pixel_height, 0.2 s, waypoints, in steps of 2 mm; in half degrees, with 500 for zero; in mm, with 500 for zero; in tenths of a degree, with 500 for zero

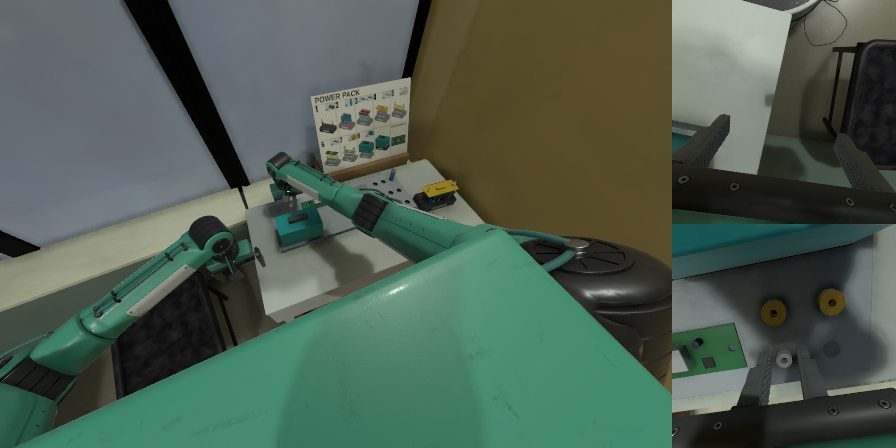R -183 721 571, 0 100 0, -93 0 -36, 27. L -282 648 260, 0 100 0, -91 0 -41, 110. Base. Camera 1493, 0 83 55, 100 0 0

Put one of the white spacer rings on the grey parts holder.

R290204386500500500506 L242269423
